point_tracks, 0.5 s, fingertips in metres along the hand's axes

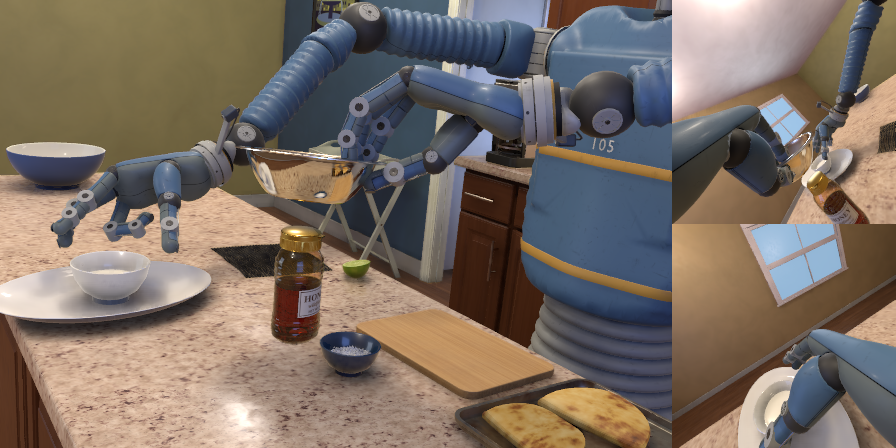R -359 18 1201, -15 73 -67, -99 -11 10, 154, tips 26 -16 197, 42 166 199, 11 166 200, -19 64 106. L 46 -77 1010, -73 65 22, 64 76 -14, 0, tips 27 -58 197, 37 -82 199, 7 -82 199, -22 -94 193. Camera 1352, 7 -97 -24
0: (140.5, 183.4, 1.281)
1: (167.6, 240.0, 1.192)
2: (66.4, 228.4, 1.210)
3 thumb: (0.026, -0.016, 0.197)
4 index: (0.042, 0.166, 0.199)
5 middle: (0.011, 0.166, 0.200)
6 ring: (-0.019, 0.064, 0.106)
10: (433.9, 108.0, 0.984)
11: (372.7, 172.8, 1.009)
12: (363.4, 161.9, 1.012)
13 thumb: (0.027, -0.058, 0.197)
14 index: (0.037, -0.082, 0.199)
15 middle: (0.007, -0.082, 0.199)
16 ring: (-0.022, -0.094, 0.193)

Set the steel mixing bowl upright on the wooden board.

0: (149.6, 142.7, 1.309)
1: (177.6, 194.9, 1.220)
2: (78.2, 185.1, 1.237)
3 thumb: (0.026, -0.017, 0.197)
4 index: (0.042, 0.165, 0.199)
5 middle: (0.011, 0.167, 0.200)
6 ring: (-0.019, 0.064, 0.107)
10: (523.8, 130.8, 0.965)
11: (458.9, 194.3, 1.003)
12: (449.6, 183.1, 1.006)
13 thumb: (0.029, -0.085, 0.187)
14 index: (0.036, -0.063, 0.192)
15 middle: (0.008, -0.077, 0.197)
16 ring: (-0.022, -0.090, 0.191)
